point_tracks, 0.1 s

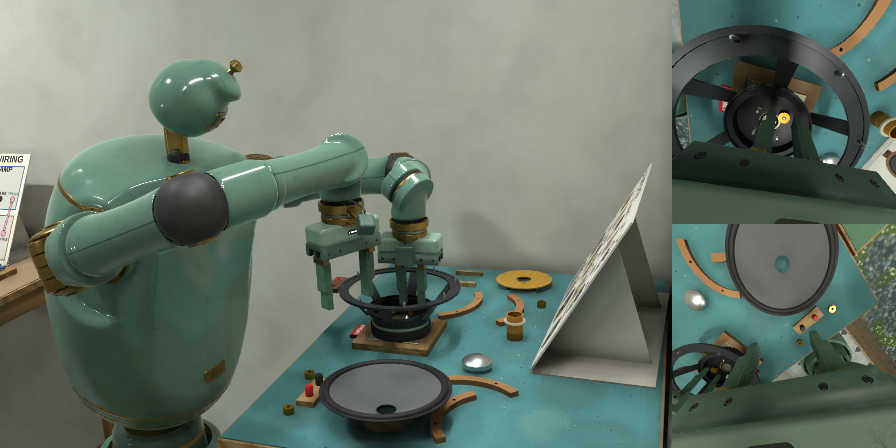R 18 110 1283, 7 96 27, -79 22 -57, 68. L 141 136 1509, 7 96 27, 94 2 -33, 23. Base. Camera 616, -7 -96 -27
0: (341.2, 219.4, 1.251)
1: (368.2, 286.0, 1.308)
2: (323.8, 301.0, 1.258)
10: (408.6, 234.7, 1.477)
11: (422.9, 297.8, 1.502)
12: (400.2, 296.5, 1.516)
base: (0.000, 0.000, 0.000)

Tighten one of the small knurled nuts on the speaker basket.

0: (341.3, 219.5, 1.251)
1: (368.2, 286.1, 1.308)
2: (323.9, 301.0, 1.258)
10: (408.3, 234.6, 1.476)
11: (422.4, 295.7, 1.511)
12: (399.7, 298.5, 1.506)
